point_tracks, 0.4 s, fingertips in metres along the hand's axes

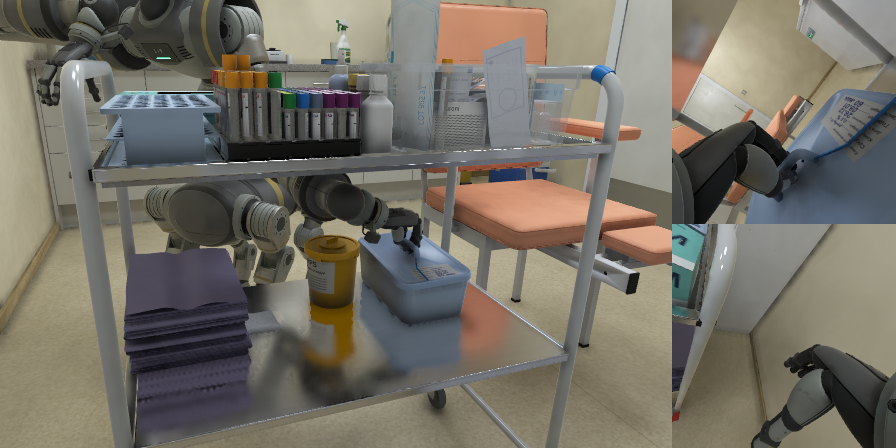R -528 -254 987, -1 95 32, -43 28 -86, 81, tips 13 -10 103, 18 89 104, 3 90 105, -11 90 102, -24 88 86. L 164 49 1033, 32 74 59, -88 47 -12, 0, tips 13 -31 103, 18 -40 104, 4 -39 105, -10 -49 102, -23 -39 91. Camera 910, 1 -95 -31
0: (65.1, 34.5, 0.949)
1: (95.9, 96.4, 1.030)
2: (51.6, 99.4, 0.944)
3 thumb: (0.013, -0.010, 0.103)
4 index: (0.018, 0.089, 0.104)
5 middle: (0.003, 0.090, 0.105)
6 ring: (-0.011, 0.090, 0.102)
7 little: (-0.024, 0.088, 0.086)
10: (398.5, 202.8, 0.963)
11: (408.1, 248.5, 1.032)
12: (416.2, 244.0, 1.034)
13 thumb: (0.013, -0.031, 0.103)
14 index: (0.018, -0.040, 0.104)
15 middle: (0.004, -0.039, 0.105)
16 ring: (-0.010, -0.049, 0.102)
17 little: (-0.023, -0.039, 0.091)

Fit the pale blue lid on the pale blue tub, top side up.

10: (400.3, 204.7, 0.969)
11: (407.8, 251.9, 1.035)
12: (416.0, 247.8, 1.037)
13 thumb: (0.012, -0.037, 0.101)
14 index: (0.017, -0.035, 0.102)
15 middle: (0.004, -0.037, 0.103)
16 ring: (-0.010, -0.049, 0.101)
17 little: (-0.023, -0.040, 0.092)
